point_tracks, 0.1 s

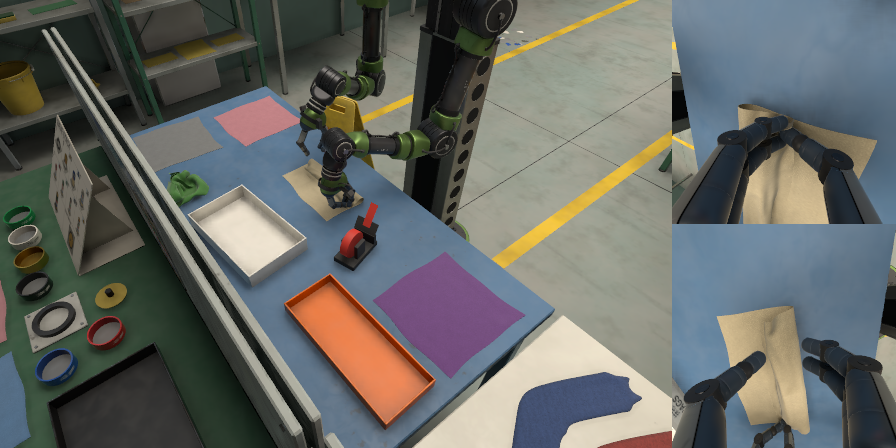R -73 -256 1437, 0 70 71, 83 -40 39, 39, tips 0 -29 146, 12 27 147, -12 28 147. L 29 -68 1346, 32 47 82, -71 69 -12, 0, tips 0 4 146, 12 -4 147, -12 -3 147. Base. Camera 944, -3 -69 -72
0: (311.9, 116.9, 1.352)
1: (306.0, 150.9, 1.426)
2: (320.8, 145.2, 1.449)
3: (0.000, -0.029, 0.146)
4: (0.012, 0.027, 0.147)
5: (-0.012, 0.028, 0.147)
10: (331.5, 181.2, 1.248)
11: (341.7, 204.0, 1.345)
12: (346.2, 199.7, 1.348)
13: (0.000, 0.004, 0.146)
14: (0.012, -0.004, 0.147)
15: (-0.012, -0.003, 0.147)
base: (0.000, 0.000, 0.000)

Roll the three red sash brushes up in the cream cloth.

0: (314.6, 119.5, 1.350)
1: (306.8, 154.0, 1.419)
2: (323.2, 148.0, 1.447)
3: (0.000, -0.033, 0.146)
4: (0.012, 0.031, 0.147)
5: (-0.012, 0.031, 0.147)
13: (0.000, -0.013, 0.136)
14: (0.012, 0.010, 0.140)
15: (-0.012, 0.011, 0.140)
